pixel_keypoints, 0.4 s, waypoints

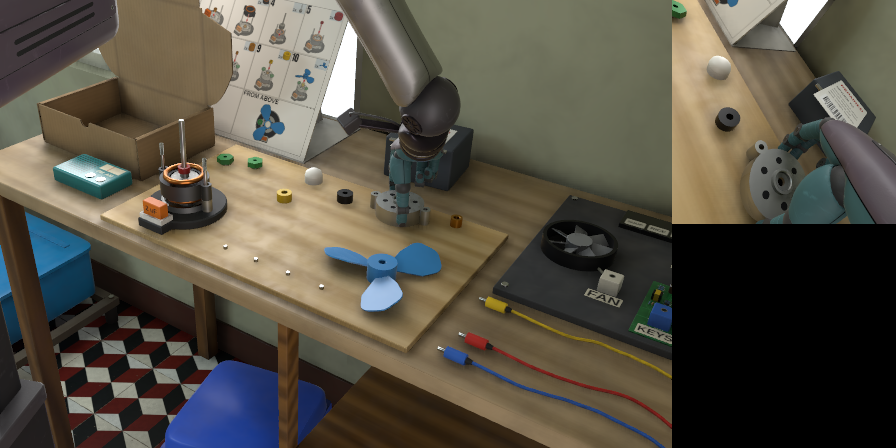R 100 -34 1140, -3 85 53, 3 -53 85, 72, tips 15 1 125, 24 88 126, 6 88 126, -10 40 66, -21 39 59. Base. Camera 583, 3 -86 -51

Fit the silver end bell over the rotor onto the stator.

R571351495565475503563441488t501524499i499490499m500488498r500500497l501500497 B500500500
